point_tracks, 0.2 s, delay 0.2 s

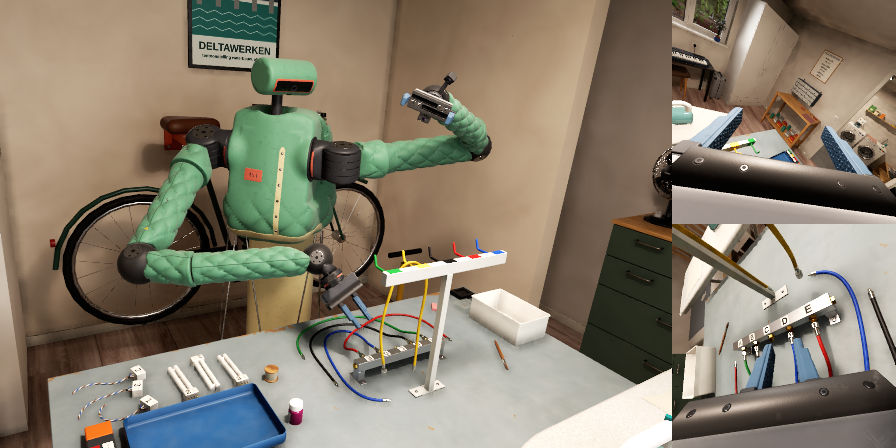R 72 262 1342, 59 79 -12, -79 55 -29, 27. L 227 -286 1239, -27 35 -90, -90 -42 11, 110. Camera 784, 8 -95 -31
0: (335.1, 283.5, 1.356)
1: (367.9, 314.0, 1.348)
2: (354.6, 324.4, 1.335)
10: (430.0, 103.1, 1.347)
11: (401.5, 99.2, 1.246)
12: (449.0, 119.6, 1.232)

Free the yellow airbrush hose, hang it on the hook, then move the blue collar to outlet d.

0: (341.5, 264.7, 1.356)
1: (367.4, 301.4, 1.343)
2: (353.0, 308.1, 1.324)
10: (429.8, 103.1, 1.347)
11: (401.3, 99.1, 1.246)
12: (448.8, 119.5, 1.232)
